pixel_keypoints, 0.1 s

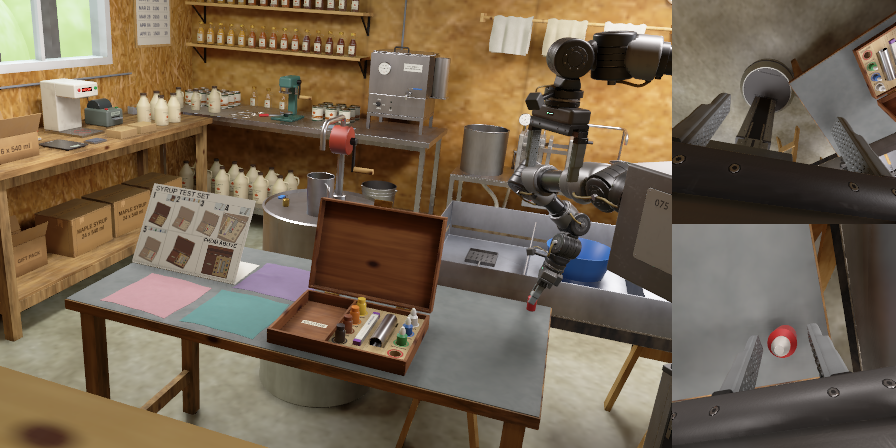R 660 245 2116, -38 83 41, 35 -28 90, 50. L 419 -109 1231, -6 95 32, -38 -32 87, 110. Base. Camera 924, 6 -94 -32

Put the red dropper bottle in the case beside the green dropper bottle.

R713566501694615501695603501 L723323500 B500500500
